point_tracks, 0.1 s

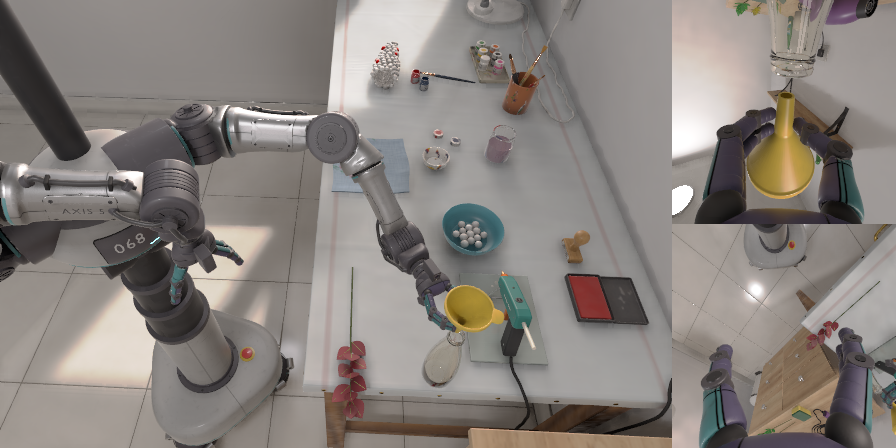R -180 74 627, 0 60 80, 74 -54 41, 83, tips 0 -50 96, 8 49 97, -8 49 97. L 189 149 697, 41 67 -62, 91 -33 25, 13, tips 0 12 96, 8 -12 97, -8 -12 97. Camera 869, 0 -60 -80
0: (182.5, 224.2, 0.532)
1: (172.8, 298.3, 0.606)
2: (236.2, 254.9, 0.649)
3: (0.000, -0.050, 0.096)
4: (0.008, 0.049, 0.097)
5: (-0.008, 0.049, 0.097)
10: (417.0, 262.7, 0.771)
11: (466.2, 315.2, 0.701)
12: (448.3, 323.2, 0.693)
13: (0.000, 0.012, 0.096)
14: (0.008, -0.012, 0.097)
15: (-0.008, -0.012, 0.097)

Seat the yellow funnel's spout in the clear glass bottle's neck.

0: (182.4, 224.0, 0.532)
1: (172.8, 298.1, 0.607)
2: (236.2, 254.7, 0.649)
10: (417.3, 265.8, 0.771)
11: (463.2, 320.1, 0.700)
12: (452.1, 325.1, 0.695)
13: (0.000, 0.001, 0.091)
14: (0.008, -0.003, 0.094)
15: (-0.008, -0.003, 0.094)
